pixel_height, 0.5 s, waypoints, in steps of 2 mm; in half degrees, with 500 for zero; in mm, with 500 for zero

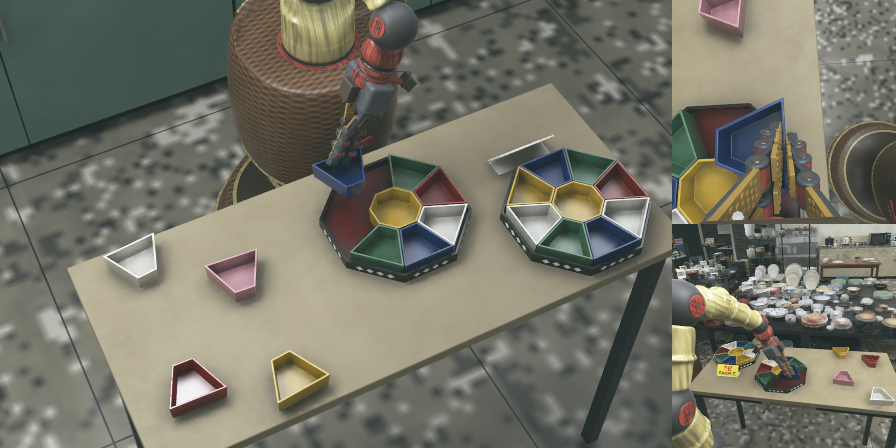R -6 1534 1360, -34 91 -22, -45 5 89, 3. Camera 2439, -1 79 62, 100 1 0

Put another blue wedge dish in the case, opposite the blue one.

R366143445501501499497
